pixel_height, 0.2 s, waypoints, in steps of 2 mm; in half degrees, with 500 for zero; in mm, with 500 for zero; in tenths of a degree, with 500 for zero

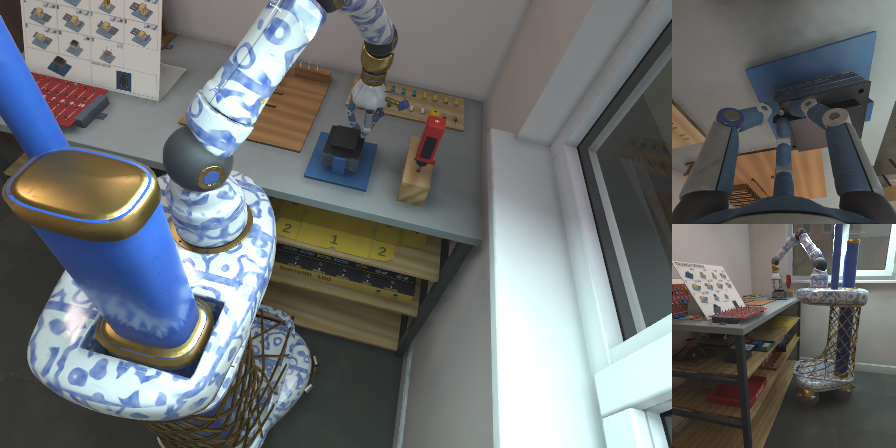R 144 679 871, 0 100 0, -85 0 -53, 13, tips 0 -15 147, 13 8 147, -13 7 147. Base. Camera 1628, 8 78 62, 99 -10 0

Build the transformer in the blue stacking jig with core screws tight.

R362128474500500500501t500500500i500500500m500500500 B500500500
